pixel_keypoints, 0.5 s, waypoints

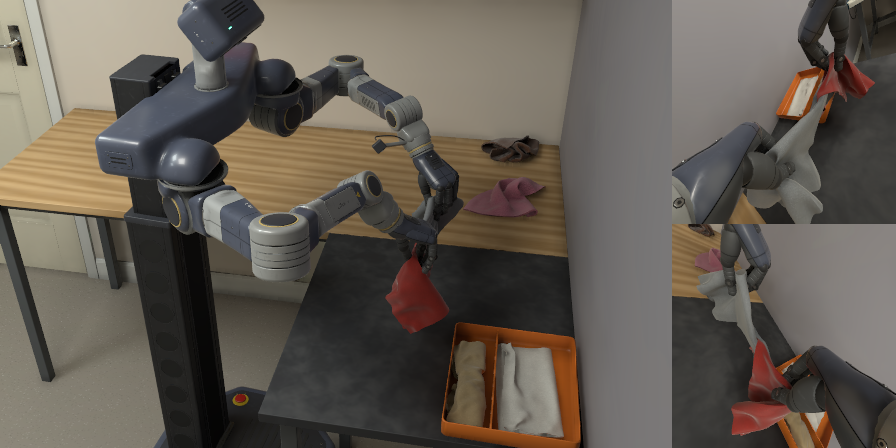R 165 83 1576, 8 85 51, 95 -23 23, 0, tips 20 41 125, 21 56 127, 5 48 125, -12 47 122, -28 49 110. L 228 -28 1751, 8 85 51, -61 -36 70, 0, tips 20 -45 124, 21 -58 128, 5 -49 126, -12 -47 122, -28 -49 109. Base. Camera 1129, -1 -84 -54

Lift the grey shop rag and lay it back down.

R576489495574565495582562495t498525489i498479492m500494497r500500500l500500500 L598408506595475506601480506t498478489i498524490m500507496r500500500l500500500 B499500500
